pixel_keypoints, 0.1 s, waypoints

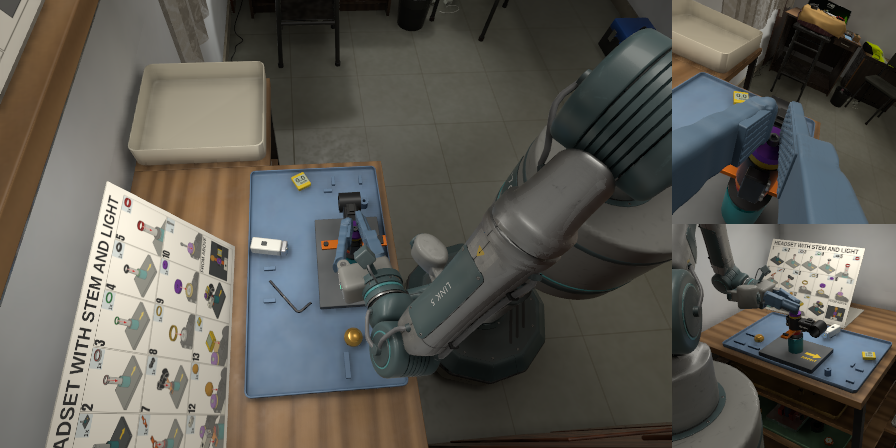R 37 -3 721, -23 -70 67, 97 -23 9, 8. Camera 801, 3 -48 -88

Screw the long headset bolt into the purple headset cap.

R520577496515496503528496498
